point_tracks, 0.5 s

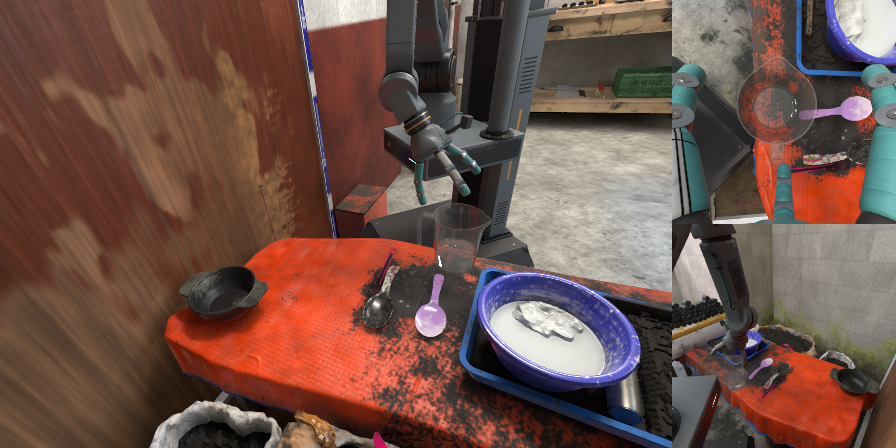R 270 -87 723, 53 84 13, -78 54 -33, 142, tips 0 -82 147, 71 41 147, -71 41 147. Camera 1024, -12 -83 -54
0: (426.7, 140.0, 0.707)
1: (474.2, 168.6, 0.750)
2: (428.2, 203.6, 0.696)
3: (0.000, -0.082, 0.147)
4: (0.071, 0.041, 0.147)
5: (-0.071, 0.041, 0.147)

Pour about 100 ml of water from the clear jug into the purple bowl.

0: (438.6, 147.1, 0.711)
1: (486.7, 180.7, 0.738)
2: (426.3, 210.0, 0.726)
